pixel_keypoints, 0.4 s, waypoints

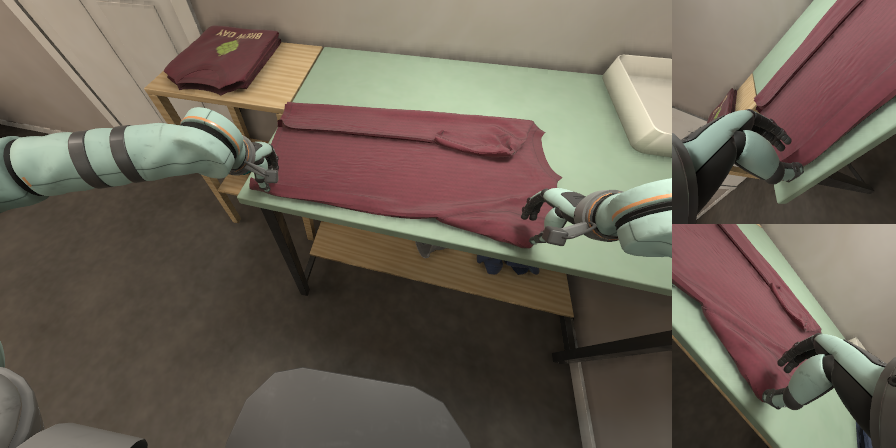R 346 5 474, 4 53 85, 15 -84 52, 36, tips 13 15 105, 18 64 105, 4 64 105. L -137 -92 555, 3 53 85, -15 84 -52, 28, tips 12 -19 104, 18 -60 105, 3 -60 105. Base. Camera 478, -3 -53 -85

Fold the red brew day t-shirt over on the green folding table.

R730456562688538548681494551t500500500i500500500m500500500 L421380548433460538439431542t500500500i500500500m500500500 B500500500
